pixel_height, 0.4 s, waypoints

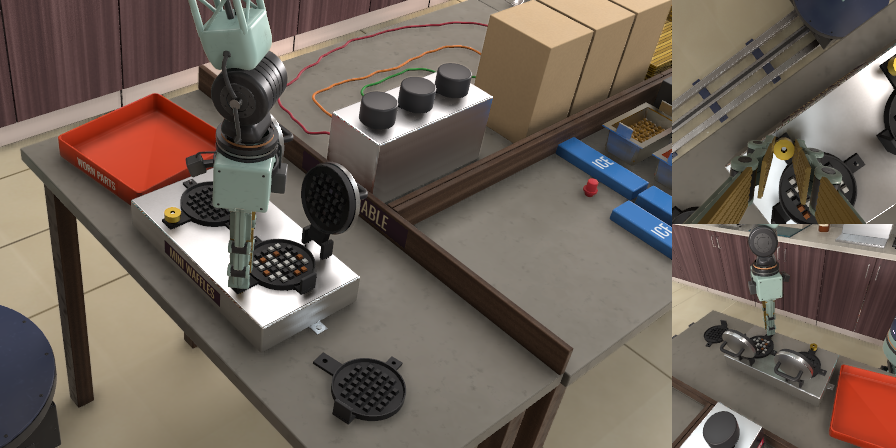R -49 1003 1090, 0 100 0, 5 0 100, 27. Base. Camera 1045, 7 63 77, 99 -10 0

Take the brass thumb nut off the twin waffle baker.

R240266042501440501473 B500500500
